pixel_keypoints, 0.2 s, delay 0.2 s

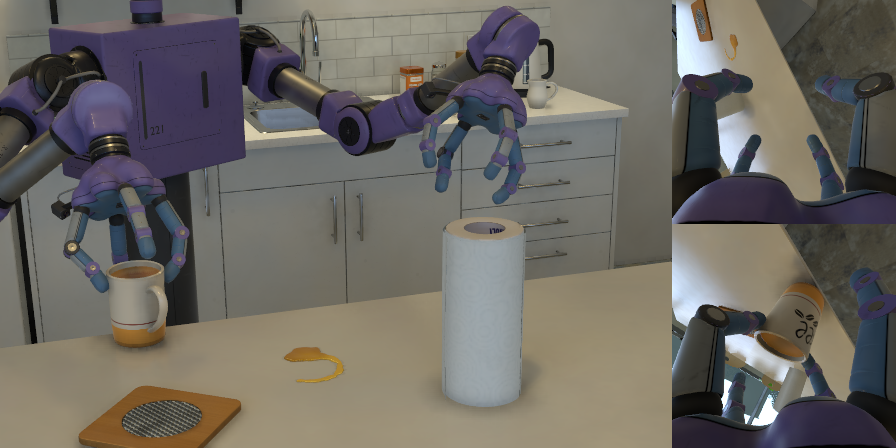R -288 74 1514, 25 93 -28, 92 -14 37, 73, tips 0 -48 178, 117 0 176, 2 45 178, -117 0 176. L 213 -78 1723, -31 91 -28, -46 12 88, 120, tips 0 70 178, 70 0 179, 0 -70 179, -70 0 179. Camera 1633, -2 -96 -29

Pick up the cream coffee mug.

R289445498280566500334553498t500528488i500500500m497459480r500500500 L648332500604437501654417499t500500500i500500500m500500500r500500500
